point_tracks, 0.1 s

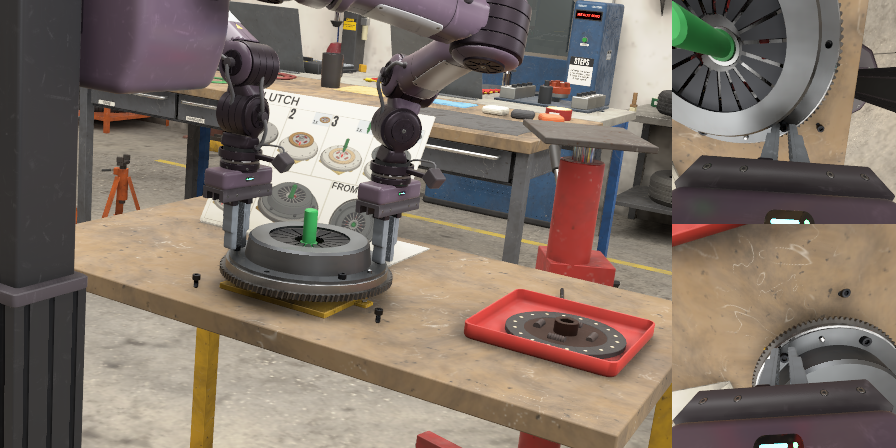R 76 49 1570, -9 97 25, -63 14 -76, 12. L -164 26 1577, -8 97 24, -63 13 -76, 12. Base. Camera 1296, 9 -97 -24
0: (389.5, 181.0, 1.540)
1: (387.9, 251.8, 1.582)
2: (376.3, 255.0, 1.558)
10: (238.6, 166.8, 1.548)
11: (227.1, 240.7, 1.565)
12: (241.0, 237.8, 1.589)
base: (0.000, 0.000, 0.000)

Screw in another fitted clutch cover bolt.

0: (389.5, 180.9, 1.540)
1: (391.7, 251.3, 1.586)
2: (372.2, 255.3, 1.554)
10: (238.6, 167.0, 1.550)
11: (222.6, 241.0, 1.562)
12: (245.0, 237.6, 1.595)
